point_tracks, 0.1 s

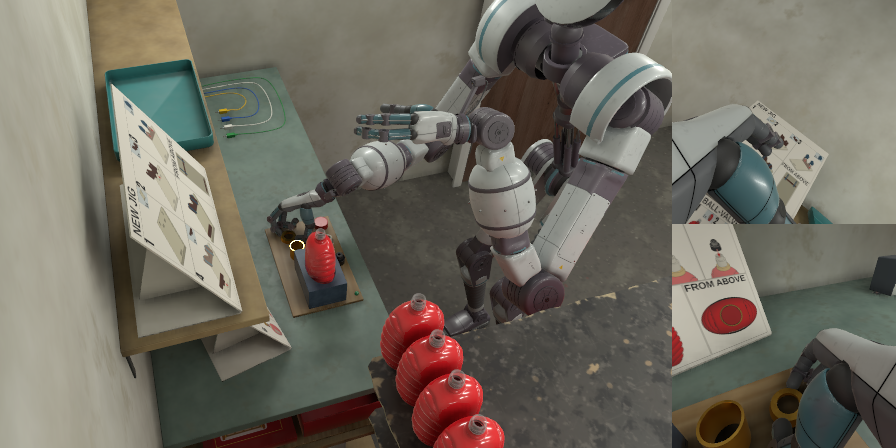R -142 44 1842, -23 93 27, -92 -30 24, 24, tips 24 27 133, 25 89 135, 9 54 89. L 86 -229 1319, -91 -20 35, 40 -37 84, 119, tips 21 14 152, 30 -130 154, 6 -130 154. Base. Camera 2188, 3 -68 -73
0: (295.9, 199.7, 1.809)
1: (294.0, 240.1, 1.837)
2: (280.7, 235.6, 1.847)
3: (0.024, 0.027, 0.133)
4: (0.025, 0.089, 0.135)
5: (0.009, 0.054, 0.089)
10: (429.8, 123.4, 1.277)
11: (386.2, 108.1, 1.377)
12: (363.3, 122.9, 1.261)
13: (0.021, 0.014, 0.152)
14: (0.030, -0.130, 0.154)
15: (0.006, -0.130, 0.154)
base: (0.000, 0.000, 0.000)

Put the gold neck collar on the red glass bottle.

0: (295.8, 199.9, 1.810)
1: (291.6, 239.5, 1.839)
2: (282.9, 236.6, 1.846)
3: (0.024, 0.031, 0.132)
4: (0.026, 0.085, 0.134)
5: (0.009, 0.054, 0.086)
10: (429.8, 123.4, 1.277)
11: (386.1, 108.1, 1.377)
12: (363.2, 122.8, 1.261)
